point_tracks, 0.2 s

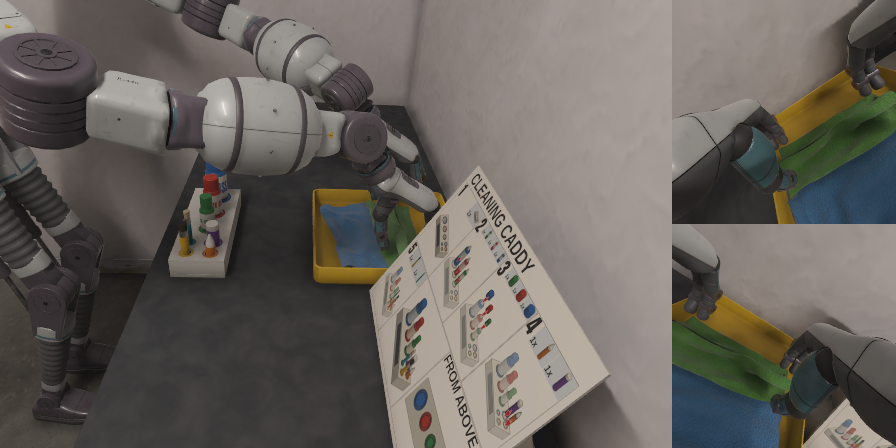R 130 36 986, -8 84 54, 100 5 6, 50, tips 22 23 153, 30 93 154, 6 93 155. L 125 -70 1149, -6 84 54, -100 -4 -6, 50, tips 21 -23 154, 29 -93 155, 6 -93 154. Base. Camera 611, 6 -84 -54
0: (412.2, 187.1, 0.921)
1: (384.3, 240.6, 0.984)
2: (420.1, 242.5, 0.988)
3: (0.022, 0.023, 0.153)
4: (0.030, 0.093, 0.154)
5: (0.006, 0.093, 0.155)
10: (397.4, 142.6, 1.085)
11: (375.2, 191.4, 1.147)
12: (405.9, 192.7, 1.151)
13: (0.021, -0.023, 0.154)
14: (0.029, -0.093, 0.155)
15: (0.006, -0.093, 0.154)
base: (0.000, 0.000, 0.000)

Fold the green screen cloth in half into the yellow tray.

0: (412.0, 187.0, 0.921)
1: (384.2, 240.5, 0.984)
2: (419.9, 242.4, 0.988)
5: (0.006, 0.093, 0.154)
10: (397.3, 142.6, 1.085)
11: (375.2, 191.4, 1.148)
12: (405.9, 192.6, 1.152)
13: (0.022, -0.023, 0.153)
